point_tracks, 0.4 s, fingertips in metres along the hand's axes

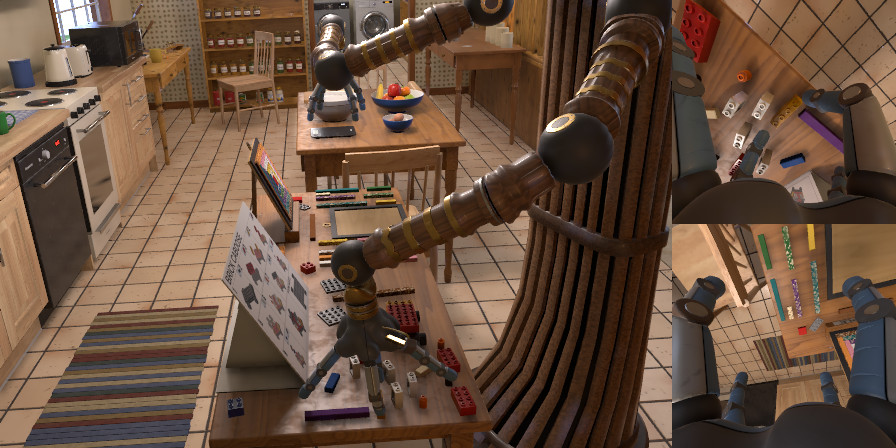R 4 -396 2262, 4 92 39, -83 25 -50, 195, tips 0 -110 179, 109 0 179, 0 109 179, -109 0 179. L 83 325 1257, 18 91 38, -4 40 -92, 77, tips 0 48 179, 143 0 160, 0 -48 179, -146 0 158. Base. Camera 1598, -4 -92 -39
0: (334.6, 75.6, 2.215)
1: (360.8, 105.1, 2.316)
2: (310.0, 115.3, 2.208)
3 thumb: (0.000, -0.110, 0.179)
4 index: (0.109, 0.000, 0.179)
5 middle: (0.000, 0.109, 0.179)
6 ring: (-0.109, 0.000, 0.179)
10: (367.7, 338.0, 1.211)
11: (378.3, 405.8, 1.212)
12: (377.3, 374.4, 1.301)
13 thumb: (0.000, 0.048, 0.179)
14 index: (0.143, 0.000, 0.160)
15 middle: (0.000, -0.048, 0.179)
16 ring: (-0.146, 0.000, 0.158)
base: (0.000, 0.000, 0.000)

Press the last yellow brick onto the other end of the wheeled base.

0: (334.6, 75.6, 2.215)
1: (360.8, 105.1, 2.316)
2: (310.1, 115.3, 2.208)
10: (367.8, 346.3, 1.219)
11: (378.2, 413.7, 1.220)
12: (377.3, 382.0, 1.309)
14 index: (0.147, 0.000, 0.156)
